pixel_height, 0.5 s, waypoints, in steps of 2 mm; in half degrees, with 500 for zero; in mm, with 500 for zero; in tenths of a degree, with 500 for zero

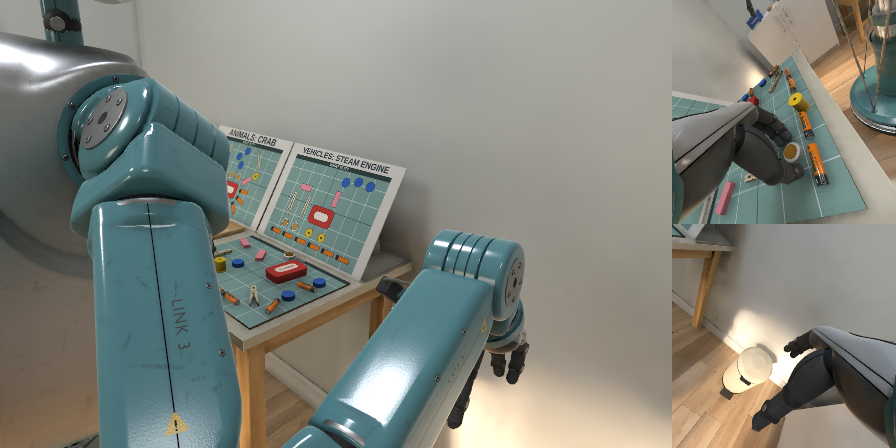R 188 357 423, 0 100 0, 71 0 70, 96, tips 15 -12 123, 21 106 124, 4 106 125. L -334 477 1018, 0 100 0, -87 0 49, 40, tips 15 -18 124, 24 -73 125, 6 -72 125. Base. Camera 1242, 2 34 94, 100 -4 0

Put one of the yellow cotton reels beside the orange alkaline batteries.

R481391442 L206243404500485500501t500498500i500498500m500498500 B500500500
